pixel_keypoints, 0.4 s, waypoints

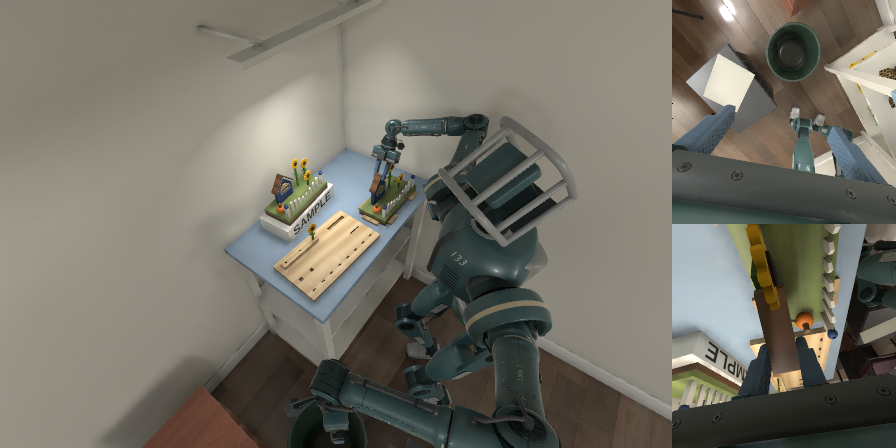R 188 -206 1366, -21 87 44, 79 42 -45, 29. L 3 421 726, 6 66 75, -7 -75 66, 110. Base. Camera 1060, -6 -66 -75

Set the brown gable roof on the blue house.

R550390507541428501544431510 L497752500 B500500500
